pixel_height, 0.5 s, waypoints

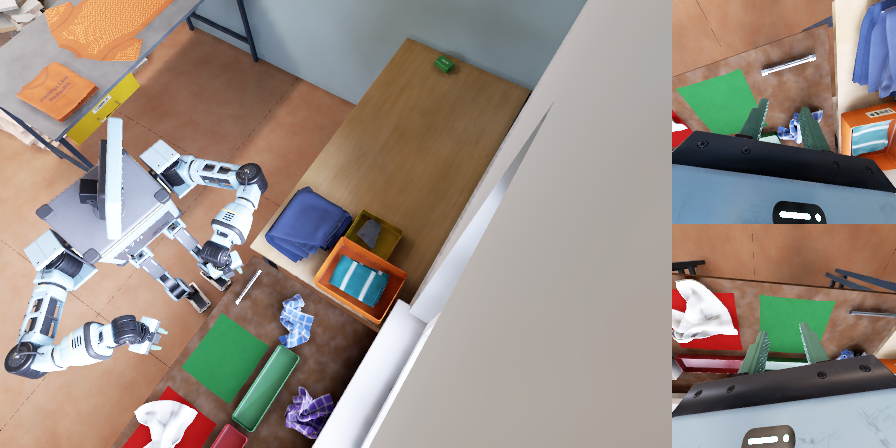R -659 1463 188, 10 99 -2, 25 -1 97, 44. L -427 1464 426, 2 100 -4, 88 0 47, 44. Base. Camera 1725, -3 92 39, 100 3 0

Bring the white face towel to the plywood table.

R159339262 L232273261 B510410514
